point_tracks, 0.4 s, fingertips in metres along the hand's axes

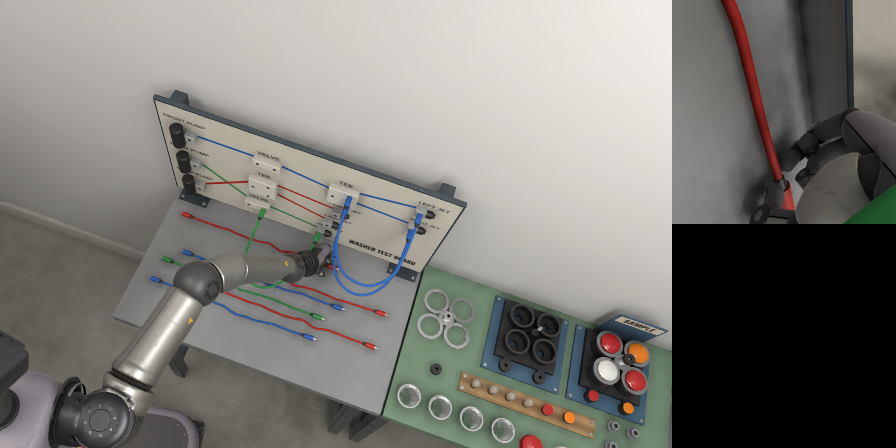R -23 112 1554, 39 52 76, 27 -85 44, 6, tips 15 26 89, 15 52 91, 5 36 62, -8 34 55. Base. Camera 1443, 11 -43 -89
0: (307.2, 242.8, 1.463)
1: (325.1, 269.3, 1.548)
2: (327.8, 260.7, 1.560)
3 thumb: (0.015, 0.026, 0.089)
4 index: (0.015, 0.052, 0.091)
5 middle: (0.005, 0.036, 0.062)
6 ring: (-0.008, 0.034, 0.055)
base: (0.000, 0.000, 0.000)

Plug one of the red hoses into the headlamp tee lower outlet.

0: (307.0, 242.8, 1.464)
1: (325.3, 268.5, 1.551)
2: (327.4, 261.9, 1.559)
3 thumb: (0.015, 0.029, 0.090)
4 index: (0.015, 0.047, 0.092)
